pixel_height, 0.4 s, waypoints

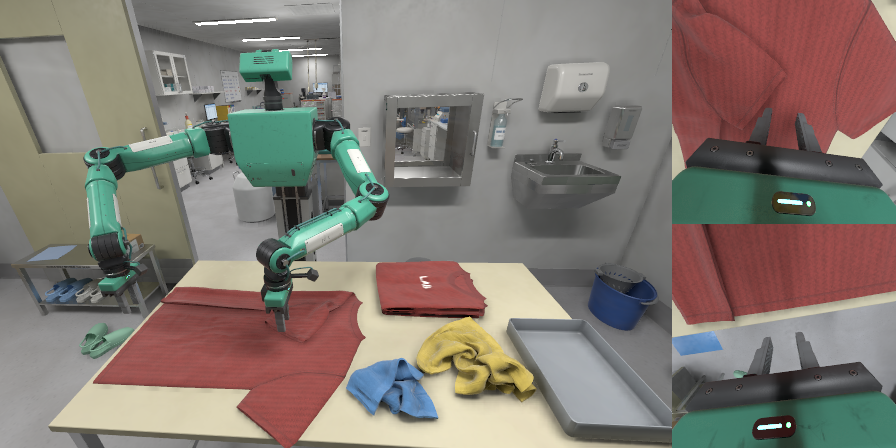R -663 607 763, -1 100 0, -6 0 -100, 35. L -166 588 650, 0 100 -1, -8 -1 -100, 35. Base. Camera 679, -2 42 91, 100 4 0

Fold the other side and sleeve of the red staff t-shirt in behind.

R130304072 L282320091 B524508499
